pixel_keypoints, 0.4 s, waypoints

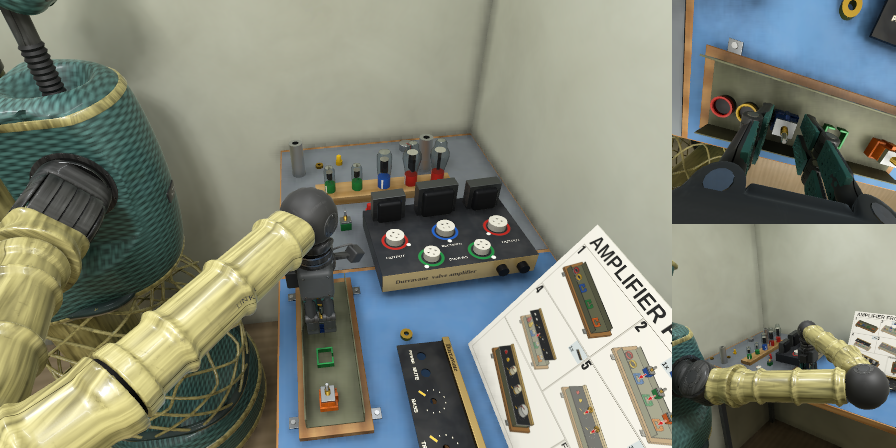R -28 164 793, 5 76 65, 10 64 -76, 38. Base. Camera 685, -5 -76 -64

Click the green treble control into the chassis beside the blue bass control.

R477533472482586479484628471 B500500500
